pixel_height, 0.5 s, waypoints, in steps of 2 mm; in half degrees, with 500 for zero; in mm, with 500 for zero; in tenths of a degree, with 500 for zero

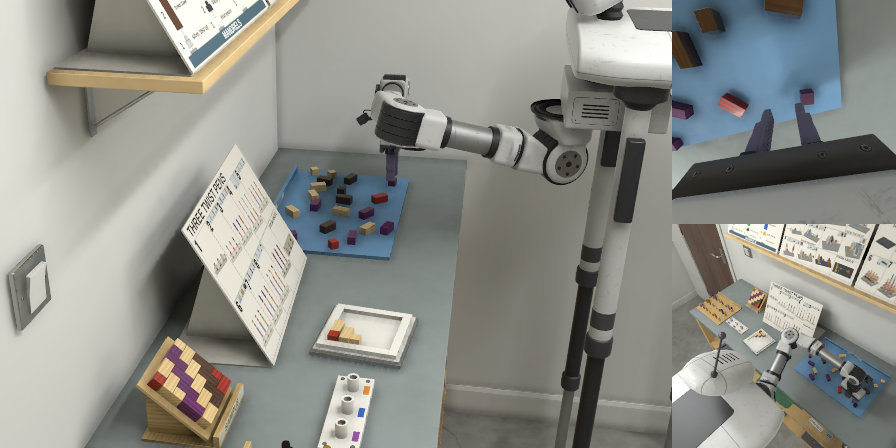R 150 863 2132, 1 100 -2, 24 2 97, 31. Base. Camera 1780, 0 43 90, 100 -1 0

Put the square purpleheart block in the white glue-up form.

R393168458501510500500 B500500500
